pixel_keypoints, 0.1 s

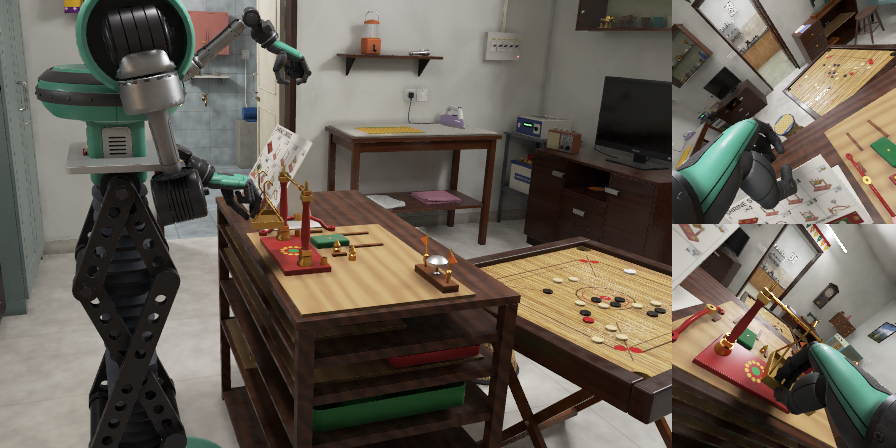R -218 -26 1563, 36 88 31, 90 -42 14, 0, tips 15 37 124, 24 52 125, 5 52 124, -10 43 56, -22 42 51. L -125 -399 1799, 4 95 31, -93 14 -33, 8, tips 18 -30 106, 18 -64 108, 6 -44 74, -10 -40 66, -21 -39 60. Base. Camera 563, 3 -96 -29

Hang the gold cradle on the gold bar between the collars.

R403418519421482519427478519t500511497i498495498m500493496r500499500l501499501 L454230500451294499462293501i500500500m500500500r500500500l500500500 B500500500
